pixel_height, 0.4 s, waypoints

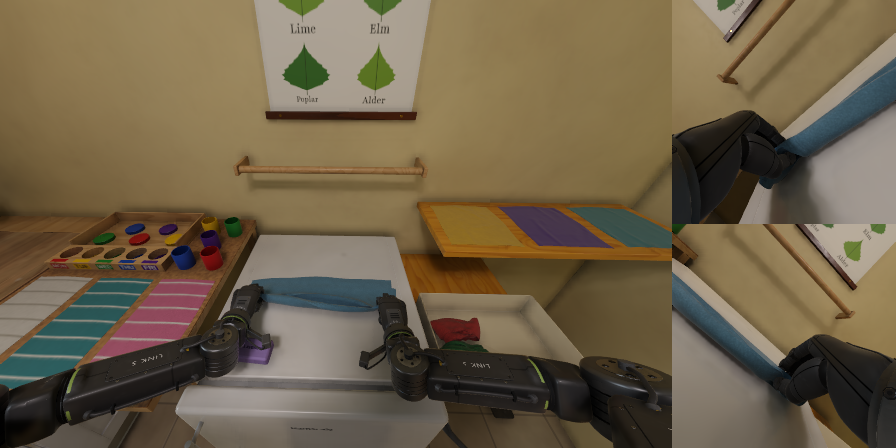R 122 532 367, 1 80 60, 0 -60 80, 0, tips 14 38 102, 18 50 105, 4 49 104, -11 49 103, -24 50 93. L -213 533 403, 0 80 60, 0 60 -80, 0, tips 16 -38 102, 15 -50 105, 3 -46 104, -11 -47 102, -24 -49 93. Base. Head 0 34. Camera 664, 0 57 82, 100 0 0

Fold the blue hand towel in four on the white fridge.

R380308132500500500531t498480503i500511500m500512501r500511500l501513500 L260297131500500500531t496520502i503490500m500485502r500486500l501487499 B500500500
